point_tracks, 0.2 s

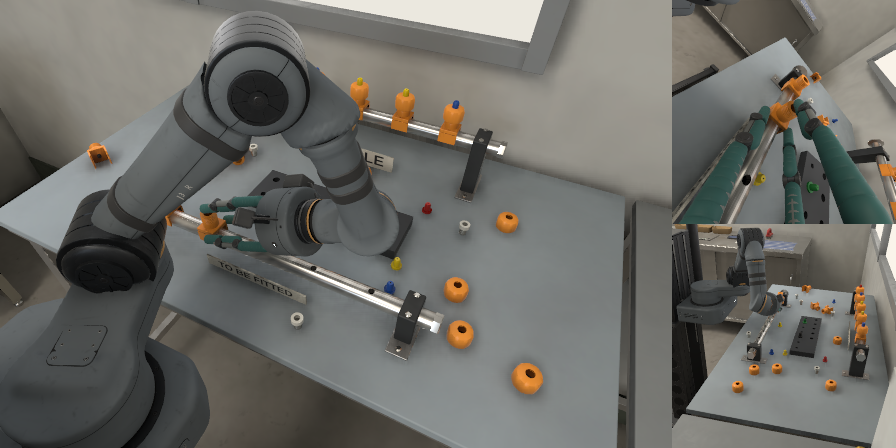R -201 -3 727, -82 0 58, -37 -77 -52, 44. Base. Camera 600, 1 -70 -71
0: (267.9, 221.0, 0.658)
1: (225.9, 235.7, 0.744)
2: (206.4, 206.5, 0.710)
base: (0.000, 0.000, 0.000)

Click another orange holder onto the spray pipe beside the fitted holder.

0: (267.6, 220.5, 0.657)
1: (226.5, 237.0, 0.745)
2: (204.2, 203.1, 0.706)
